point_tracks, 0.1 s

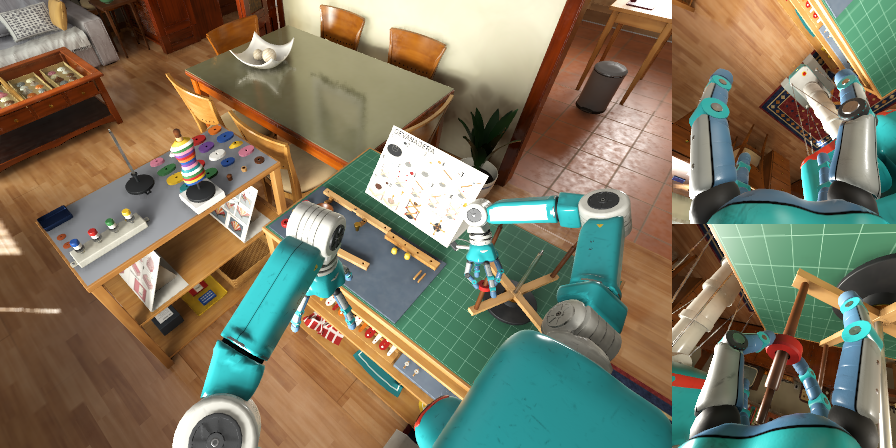R 431 173 1088, 17 96 21, 98 -15 -10, 31, tips 0 -22 123, 76 0 122, 0 23 123, -75 0 122. L -24 146 720, 2 65 76, 68 -56 47, 126, tips 0 73 123, 73 0 123, 0 -73 123, -73 0 123. Base. Camera 1133, -2 -65 -76
0: (480.3, 243.3, 1.063)
1: (474.7, 283.9, 1.091)
2: (492.9, 281.6, 1.086)
3: (0.000, -0.022, 0.123)
4: (0.076, 0.000, 0.122)
5: (0.000, 0.023, 0.123)
6: (-0.075, 0.000, 0.122)
10: (318.9, 263.6, 0.629)
11: (347.7, 275.3, 0.754)
12: (294.3, 325.5, 0.686)
13: (0.000, 0.073, 0.123)
14: (0.073, 0.000, 0.123)
15: (0.000, -0.073, 0.123)
16: (-0.073, 0.000, 0.123)
base: (0.000, 0.000, 0.000)

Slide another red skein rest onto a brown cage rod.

0: (476.8, 249.2, 1.084)
1: (474.7, 288.4, 1.112)
2: (487.4, 286.6, 1.107)
3: (0.000, -0.014, 0.120)
5: (0.000, 0.012, 0.119)
10: (318.9, 263.4, 0.630)
11: (347.6, 275.1, 0.755)
12: (294.3, 325.3, 0.687)
